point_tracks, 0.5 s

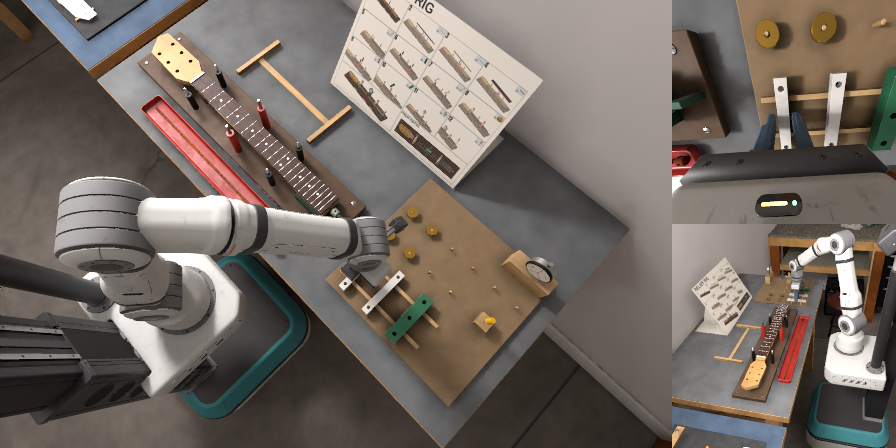R 53 97 882, 1 30 95, 70 68 -23, 22. Camera 891, -2 -31 -95
0: (362.2, 254.9, 0.767)
1: (352.4, 260.7, 0.886)
2: (366.4, 274.5, 0.877)

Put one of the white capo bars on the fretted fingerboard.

0: (362.0, 252.7, 0.758)
1: (355.8, 262.5, 0.874)
2: (362.6, 269.1, 0.870)
